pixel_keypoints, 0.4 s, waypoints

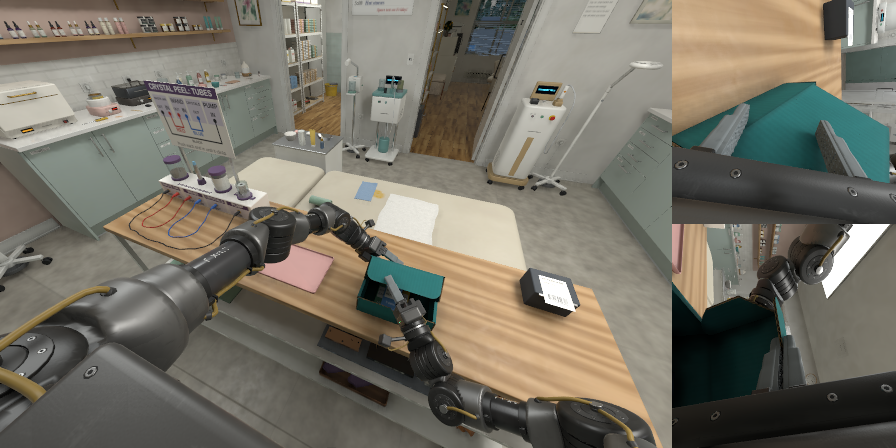R 149 159 668, -35 -79 51, -13 -49 -86, 2. L 188 136 806, 79 59 16, 34 -20 -92, 76. Base. Camera 735, 0 -76 -65

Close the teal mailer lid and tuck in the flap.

R573649528552586521552583499 L527528499562558505547559493 B500500500
